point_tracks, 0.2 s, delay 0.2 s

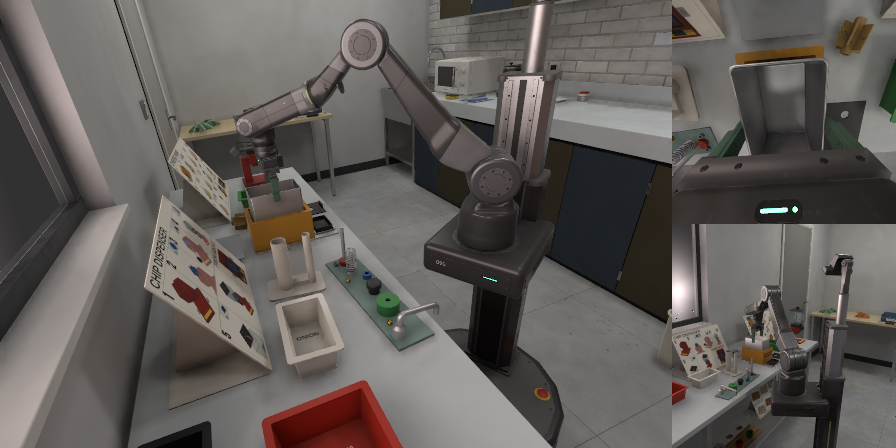R -198 -102 1110, 9 89 46, -35 -40 85, 100. Base. Camera 564, -9 -89 -45
0: (265.1, 153.5, 1.055)
1: (276.0, 197.1, 1.059)
2: (268.3, 184.8, 1.160)
base: (0.000, 0.000, 0.000)

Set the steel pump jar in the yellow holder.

0: (267.4, 165.7, 1.072)
1: (277.8, 208.0, 1.080)
2: (270.7, 196.0, 1.173)
